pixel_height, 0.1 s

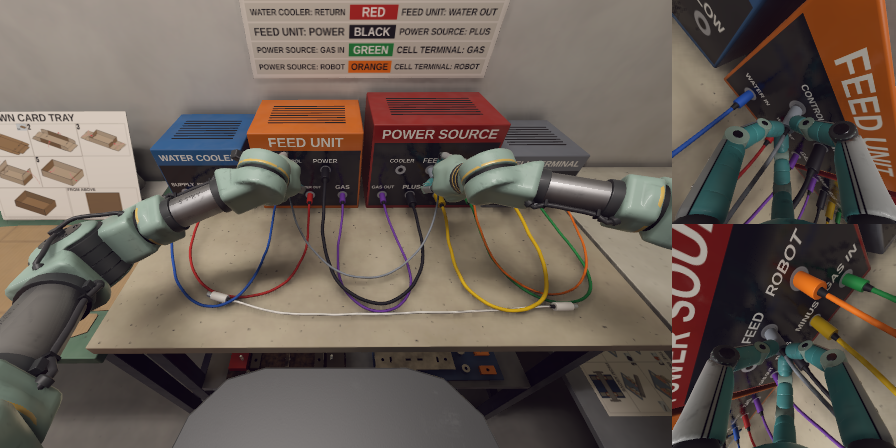R 240 395 555, -1 58 81, 0 81 -58, 8, tips 0 -15 145, 7 7 145, -8 7 145. L -115 393 554, 0 58 81, 0 -81 58, 7, tips 0 16 145, 5 -6 144, -8 -9 145. Base. Head 0 45. Camera 530, 0 70 71, 100 0 0

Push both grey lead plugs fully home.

R434175134500500500492t500506497i489491493m511492493 L287174136500499500493t500492496i490509493m513511491
